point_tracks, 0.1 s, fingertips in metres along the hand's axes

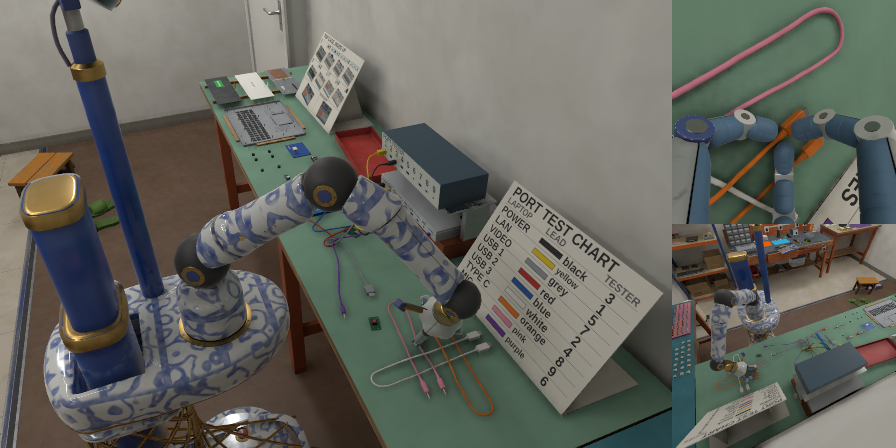R 212 236 1248, -8 38 92, 69 -64 33, 15, tips 0 -15 132, 14 8 132, -14 8 133. Base. Camera 1722, -3 -82 -57
0: (441.7, 314.4, 1.137)
1: (423.2, 331.9, 1.242)
2: (433.0, 321.0, 1.253)
3 thumb: (0.000, -0.015, 0.132)
4 index: (0.014, 0.008, 0.132)
5 middle: (-0.014, 0.008, 0.133)
base: (0.000, 0.000, 0.000)

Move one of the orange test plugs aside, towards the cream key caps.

0: (444.4, 314.5, 1.142)
1: (423.0, 332.6, 1.245)
2: (432.9, 321.7, 1.258)
3 thumb: (0.000, -0.016, 0.132)
4 index: (0.015, 0.008, 0.132)
